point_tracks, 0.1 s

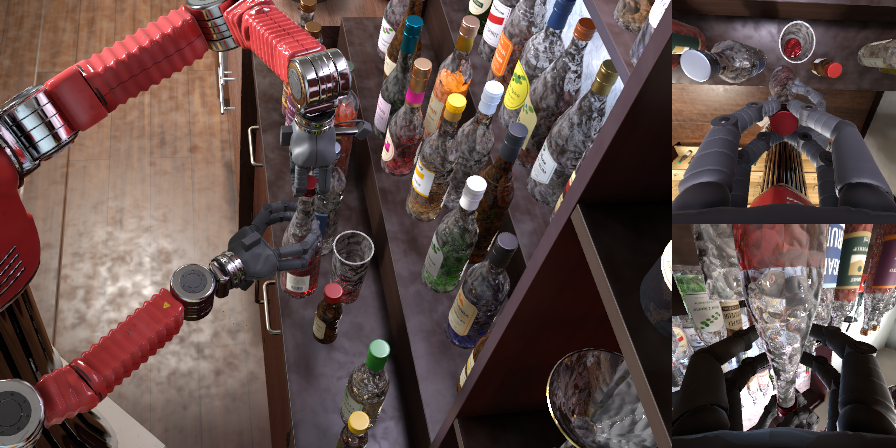R -57 -1 1403, 73 -47 49, -67 -64 38, 47, tips 18 -31 146, 18 31 146, -18 23 145, -18 -23 145. L -47 -66 1320, -10 59 80, 14 80 -58, 6, tips 20 10 145, 18 -12 145, -18 -4 143, -18 6 144. Camera 2188, 11 -59 -80
0: (248.3, 256.2, 1.344)
1: (314.8, 235.0, 1.390)
2: (290.1, 210.6, 1.416)
3: (0.018, -0.031, 0.146)
4: (0.018, 0.031, 0.146)
5: (-0.018, 0.023, 0.145)
6: (-0.018, -0.023, 0.145)
10: (311.8, 133.2, 1.224)
11: (307.3, 189.1, 1.312)
12: (305.4, 176.8, 1.327)
13: (0.020, 0.010, 0.145)
14: (0.018, -0.012, 0.145)
15: (-0.018, -0.004, 0.143)
16: (-0.018, 0.006, 0.144)

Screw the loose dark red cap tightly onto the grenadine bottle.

0: (248.0, 257.0, 1.344)
1: (311.8, 233.3, 1.394)
2: (292.4, 214.1, 1.414)
3: (0.018, 0.007, 0.129)
4: (0.018, -0.019, 0.120)
5: (-0.018, -0.018, 0.122)
6: (-0.018, 0.019, 0.120)
10: (311.5, 135.1, 1.227)
11: (306.8, 189.3, 1.318)
12: (305.3, 179.9, 1.329)
13: (0.018, -0.001, 0.139)
14: (0.021, 0.008, 0.135)
15: (-0.015, -0.003, 0.143)
16: (-0.013, 0.000, 0.142)
